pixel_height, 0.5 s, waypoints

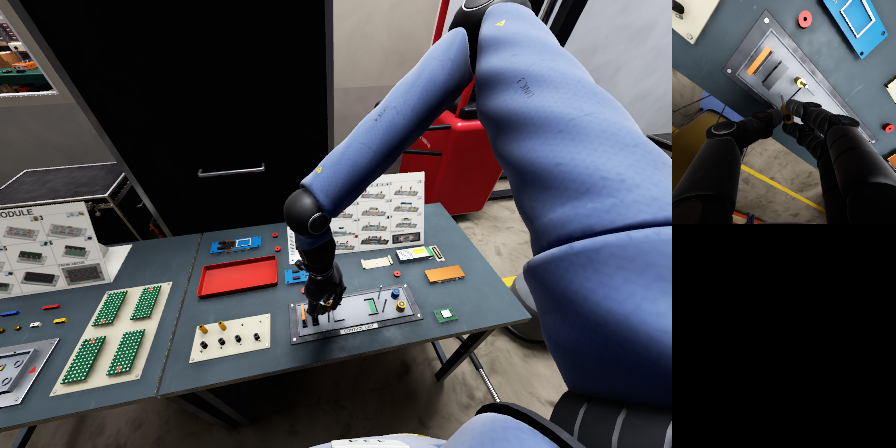R -26 651 357, 5 100 6, 63 -8 77, 0, tips 0 -12 176, 15 11 178, -15 9 178. Base. Head -12 43. Camera 780, 0 68 73, 100 0 0

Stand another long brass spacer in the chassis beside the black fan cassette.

R327311086500500500500t500503499i500497499m500499500 B500500500 E499500
